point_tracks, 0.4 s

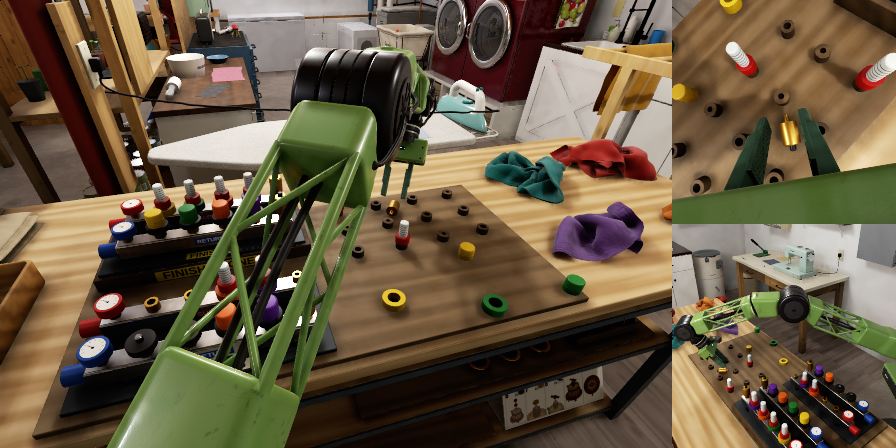R 135 -63 838, -19 98 3, -94 -19 27, 36. Base. Camera 1367, 0 -81 -59
0: (401.9, 146.3, 0.835)
1: (403.7, 198.3, 0.831)
2: (380.4, 194.3, 0.846)
base: (0.000, 0.000, 0.000)

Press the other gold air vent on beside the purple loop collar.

0: (401.6, 148.2, 0.838)
1: (403.5, 200.0, 0.834)
2: (380.3, 195.9, 0.849)
